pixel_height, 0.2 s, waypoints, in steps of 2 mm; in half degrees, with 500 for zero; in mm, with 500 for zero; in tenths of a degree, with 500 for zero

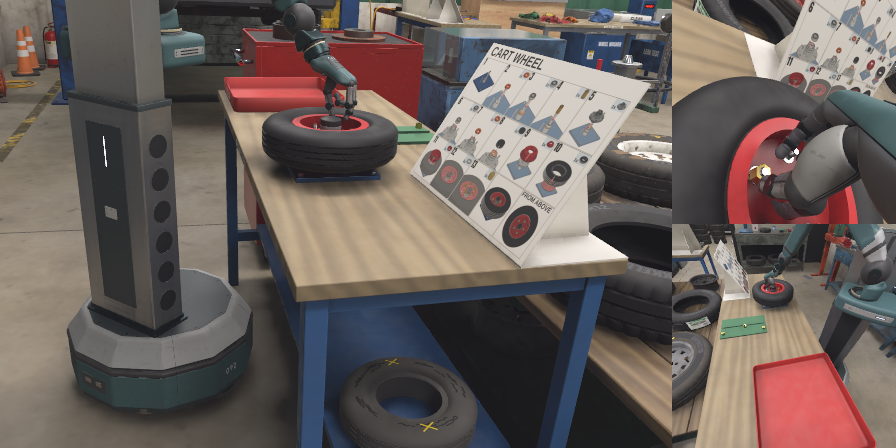R 24 337 1490, 0 100 0, 86 0 -52, 12, tips 15 27 124, 15 66 125, 6 44 74. Base. Camera 1261, 2 39 92, 100 -5 0

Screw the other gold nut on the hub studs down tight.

R338120453500500500501t500500500i500501500m500500500 B500500500
